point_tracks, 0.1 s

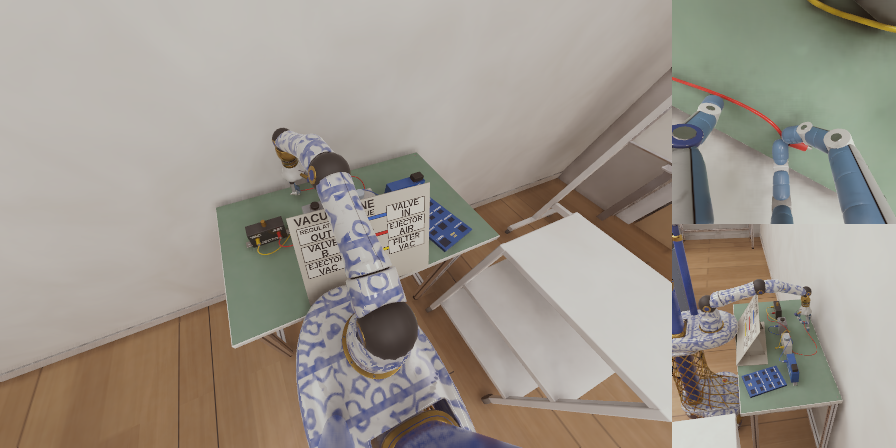R -161 -145 957, 6 54 84, -91 37 -18, 49, tips 0 -81 146, 9 1 139, -8 0 139. Base. Head -22 54. Camera 718, 0 -59 -81
0: (291.2, 168.1, 0.856)
1: (305.0, 186.2, 0.963)
2: (289.8, 191.8, 0.951)
3: (0.000, -0.081, 0.146)
4: (0.009, 0.001, 0.139)
5: (-0.008, 0.000, 0.139)
base: (0.000, 0.000, 0.000)
head: (-0.384, 0.941)

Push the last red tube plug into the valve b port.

0: (291.2, 168.1, 0.857)
1: (302.9, 187.0, 0.962)
2: (291.8, 191.1, 0.953)
3: (0.000, -0.067, 0.147)
4: (0.000, 0.000, 0.133)
5: (0.000, 0.000, 0.133)
